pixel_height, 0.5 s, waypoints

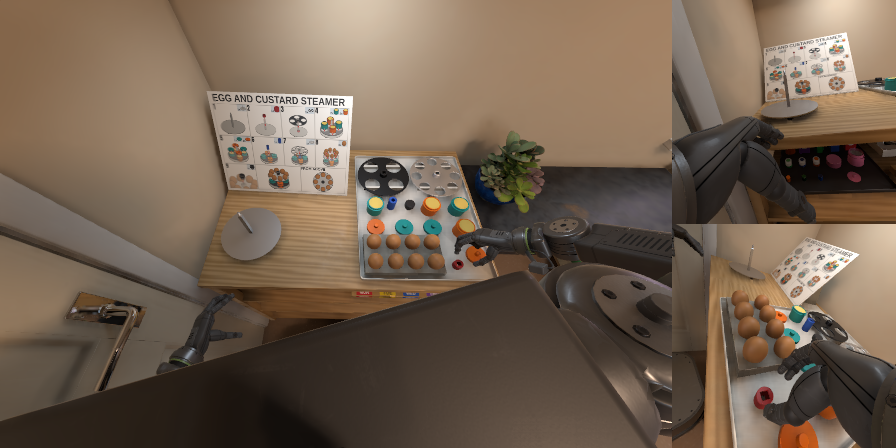R 357 572 228, -20 96 -19, -70 0 72, 40, tips 13 13 105, 20 65 105, 5 66 105, -8 34 56, -18 33 50. L -265 622 84, 48 78 41, 33 27 -90, 81, tips 13 10 103, 18 -89 104, 3 -90 105, -11 -90 102, -24 -88 86. Base. Head -15 60. Camera 631, 0 87 50, 100 0 0

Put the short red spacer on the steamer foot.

R462260040500500500499t500500500i500500500m500500500r500500500l501500500 L233315009 B500500500
